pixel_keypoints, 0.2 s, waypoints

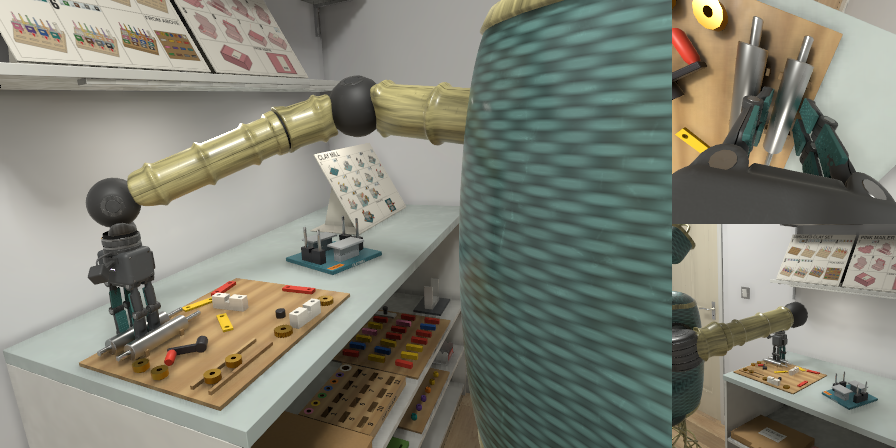R -370 186 839, 7 97 24, -88 -5 46, 37. Base. Camera 395, -7 -97 -24

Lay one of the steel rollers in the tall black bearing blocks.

R291556499306649510299646490 B500500500
